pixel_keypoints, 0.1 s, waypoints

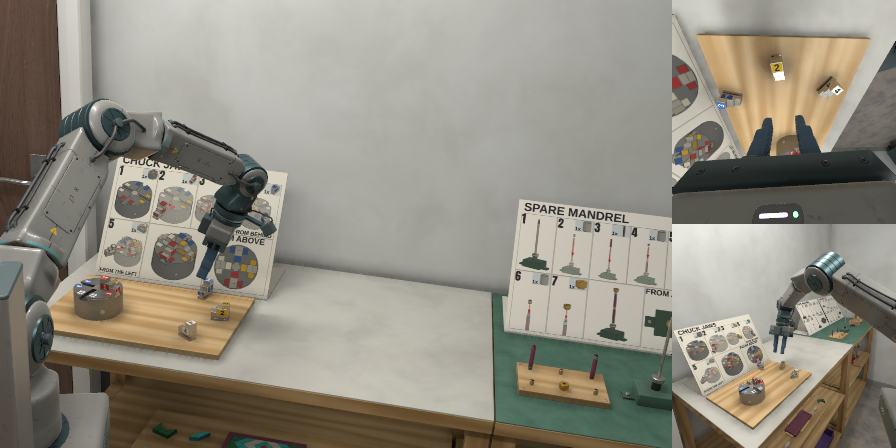R -272 94 1661, -42 85 32, -6 33 -94, 30. Camera 799, 7 -94 -34

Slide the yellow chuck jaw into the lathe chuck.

R405519511386585509382599509
